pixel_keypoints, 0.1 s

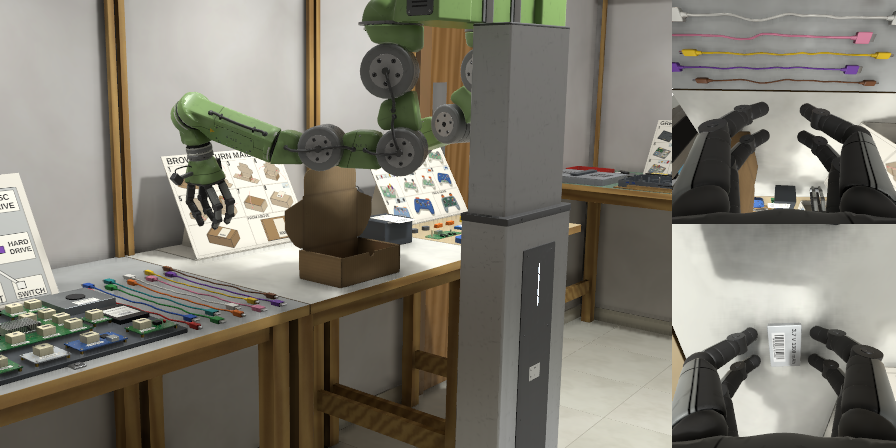R 8 21 2553, 0 98 18, -63 14 -76, 58, tips 18 -37 146, 18 37 146, -18 37 146, -18 -38 146. L -284 -11 1940, 14 93 33, -74 -12 67, 34, tips 18 25 146, 18 -25 147, -18 -25 147, -18 25 146. Base. Camera 500, 0 -98 -18

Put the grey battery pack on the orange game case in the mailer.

R502451500508507497496510503t500511500i500488500m500488500r500512500 L368418500371490499384494501i500500500m500499501r500500500 B500500500
